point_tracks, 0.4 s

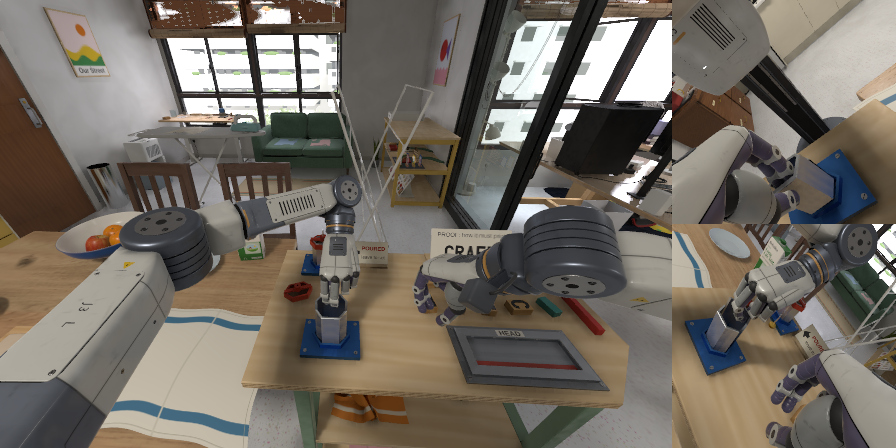R 166 148 420, 0 85 53, -48 -47 74, 16, tips 15 31 125, 24 63 126, 7 62 126, -10 40 66, -21 39 59. L -9 157 531, 1 89 45, 5 -45 89, 0, tips 16 -39 124, 24 -55 125, 7 -54 125, -10 -42 56, -22 -42 51. Camera 1369, 0 -85 -53
0: (450.3, 255.3, 0.356)
1: (441.4, 318.1, 0.406)
2: (424.8, 302.5, 0.433)
3: (0.015, 0.031, 0.125)
4: (0.024, 0.063, 0.126)
5: (0.007, 0.062, 0.126)
6: (-0.010, 0.040, 0.066)
7: (-0.021, 0.039, 0.059)
10: (330.0, 248.9, 0.477)
11: (331.1, 292.6, 0.540)
12: (330.5, 299.3, 0.522)
13: (0.016, -0.039, 0.124)
14: (0.024, -0.055, 0.125)
15: (0.007, -0.054, 0.125)
16: (-0.010, -0.042, 0.056)
17: (-0.022, -0.042, 0.051)

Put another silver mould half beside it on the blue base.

0: (450.4, 255.5, 0.355)
1: (441.5, 318.2, 0.406)
2: (424.9, 302.7, 0.433)
3: (0.015, 0.031, 0.124)
6: (-0.010, 0.040, 0.065)
10: (329.4, 257.5, 0.480)
11: (331.5, 300.0, 0.544)
12: (330.4, 306.9, 0.526)
13: (0.016, -0.047, 0.122)
14: (0.023, -0.051, 0.124)
15: (0.006, -0.050, 0.123)
16: (-0.011, -0.042, 0.056)
17: (-0.021, -0.041, 0.051)
